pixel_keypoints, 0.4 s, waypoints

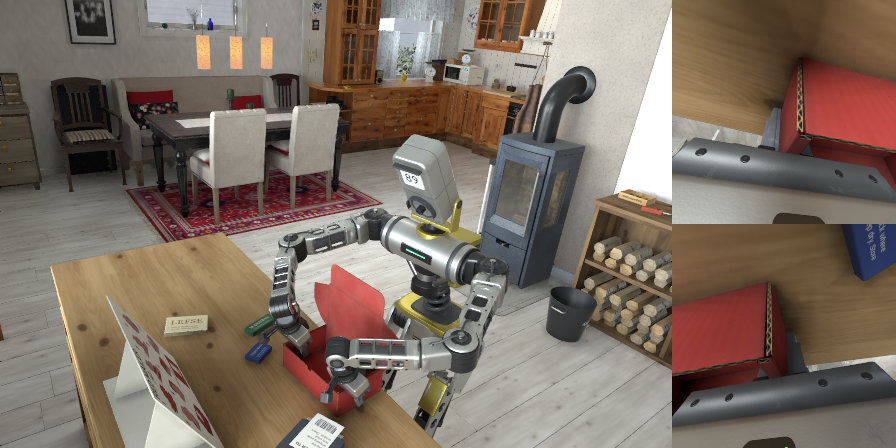R -100 384 1456, 24 76 61, -65 -34 68, 9. L 55 467 1292, 24 76 61, -65 -34 68, 11. Base. Camera 1795, 6 -91 -40

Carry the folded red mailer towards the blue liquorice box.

R460621487473671478462658488 L516686486516724486528741476 B500500500
